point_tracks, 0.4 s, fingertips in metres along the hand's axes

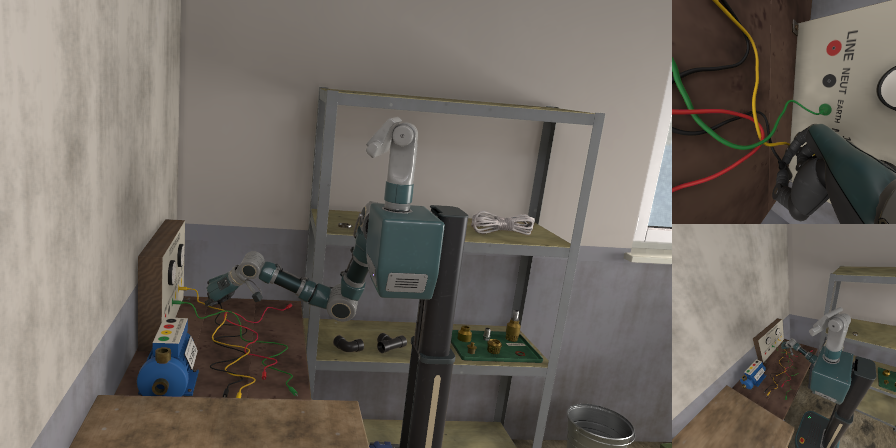R -406 269 2036, -25 49 83, -87 27 -42, 2, tips 17 34 106, 18 58 108, 7 45 62, -10 43 56, -22 42 51. Base. Camera 851, 8 -97 -24
0: (220.2, 287.3, 1.936)
1: (220.2, 300.3, 2.041)
2: (214.0, 302.3, 2.031)
3 thumb: (0.017, 0.034, 0.106)
4 index: (0.018, 0.058, 0.108)
5 middle: (0.007, 0.045, 0.062)
6 ring: (-0.010, 0.043, 0.056)
7 little: (-0.022, 0.042, 0.051)
base: (0.000, 0.000, 0.000)

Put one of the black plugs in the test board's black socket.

0: (216.2, 292.8, 1.880)
1: (210.1, 301.4, 1.985)
2: (205.7, 305.1, 1.974)
3 thumb: (0.018, 0.043, 0.102)
4 index: (0.020, 0.049, 0.104)
5 middle: (0.007, 0.045, 0.063)
6 ring: (-0.010, 0.042, 0.056)
7 little: (-0.021, 0.041, 0.051)
